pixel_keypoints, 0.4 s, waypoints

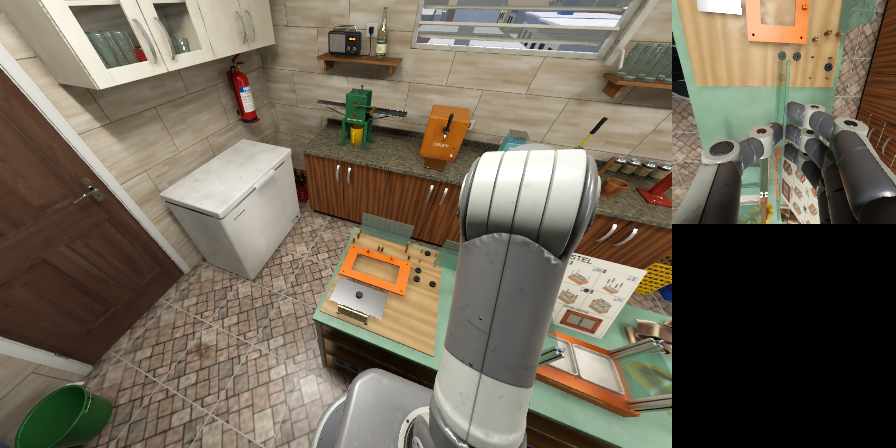R 460 79 753, 4 61 79, 39 -74 55, 0, tips 0 -12 175, 30 9 177, 0 9 178, -30 9 178. Base. Camera 934, 0 -70 -72

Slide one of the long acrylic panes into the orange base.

R721533329690571350690563353t500525486i500488495m500485493r500486494 B500500500
